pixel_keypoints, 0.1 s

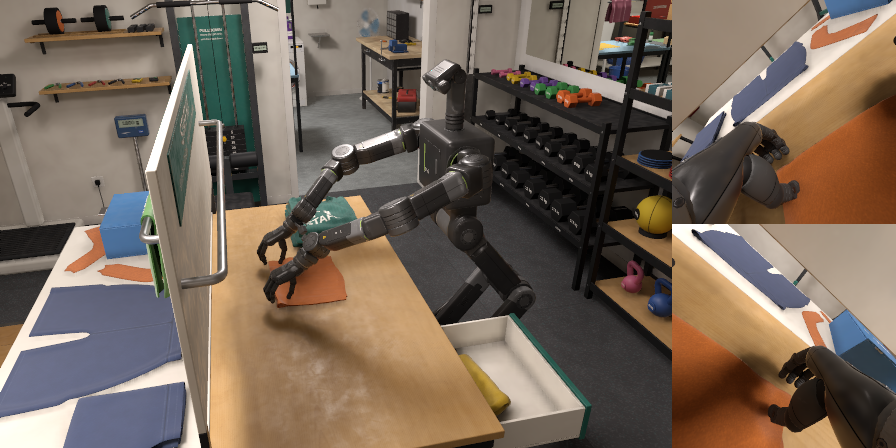R -235 136 2012, -10 90 42, -97 0 -23, 40, tips 15 19 125, 21 74 125, 4 75 125, -12 74 122, -28 77 109. L -185 238 1800, -10 90 42, 97 0 24, 40, tips 15 -19 124, 21 -74 126, 4 -75 125, -12 -75 122, -27 -77 109. Base. Camera 1837, -3 -90 -44

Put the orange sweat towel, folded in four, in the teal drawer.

R438508499446551500427552498t500497500i500503500m500503500r500503500l500502500 L446556499454603499433604498t500502500i500498500m500497500r500497500l500497500 B500500500
